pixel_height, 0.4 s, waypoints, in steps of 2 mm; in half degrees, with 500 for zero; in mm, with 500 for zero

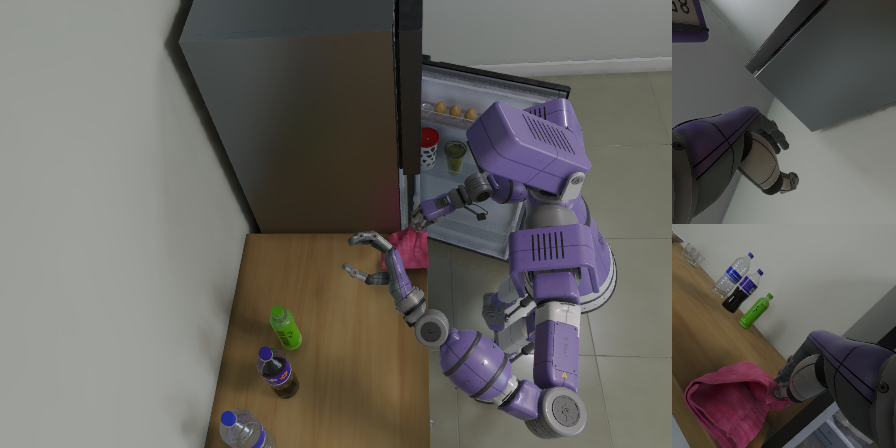R 85 1442 935, -53 84 -3, -79 -51 -33, 0, tips 15 38 125, 21 51 126, 9 53 126, -13 47 122. L -87 980 577, -95 -22 22, -29 40 -87, 38, tips 16 -23 124, 21 -74 125, 4 -76 125, -12 -78 122. Camera 2410, -10 83 56, 99 12 0

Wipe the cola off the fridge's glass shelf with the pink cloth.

R419216493497518518500t506546473i497473485m496486491r500500500 L351259709527492479508t500506500i500497500m500499501r500500500
